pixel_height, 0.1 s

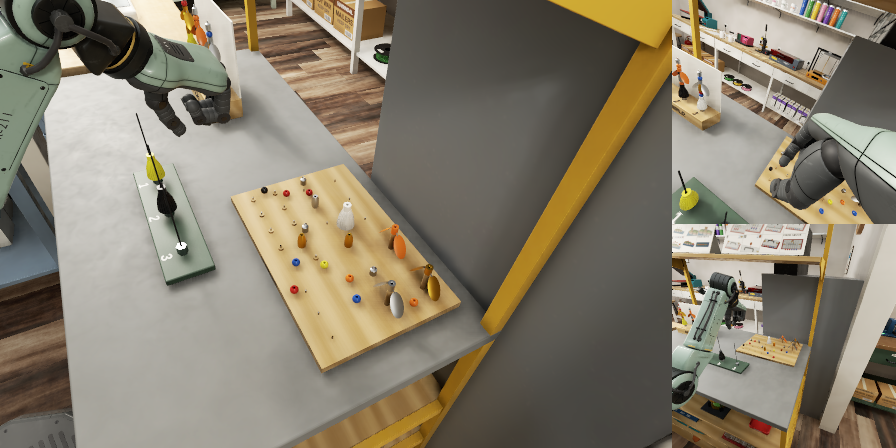R -193 352 545, -13 96 23, 81 -4 59, 11, tips 19 35 149, 21 77 150, 8 52 90, -13 48 80. Base. Camera 570, 4 72 70, 100 -6 0

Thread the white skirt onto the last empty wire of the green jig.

R227129206500505500501t500500500i500500500m500500500r500500500 B500500500
